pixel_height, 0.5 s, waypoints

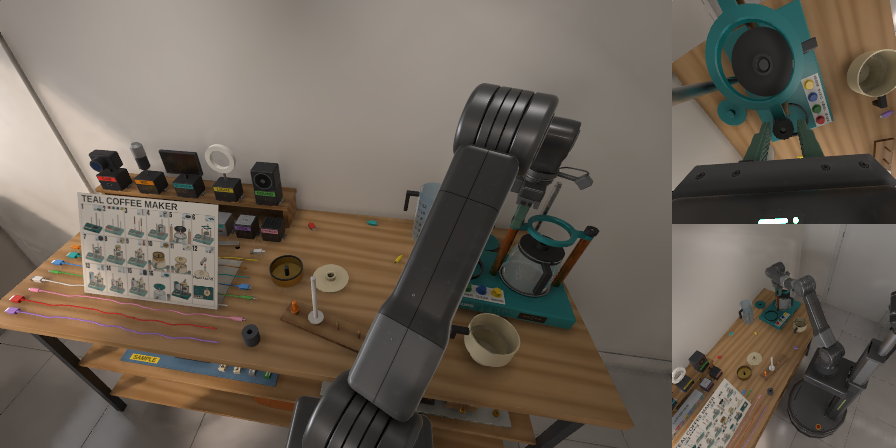R 467 521 641, 0 100 0, -52 0 -85, 35. Base. Camera 780, 0 64 77, 100 0 0

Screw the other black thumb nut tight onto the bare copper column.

R517217260501376500500 B500500500
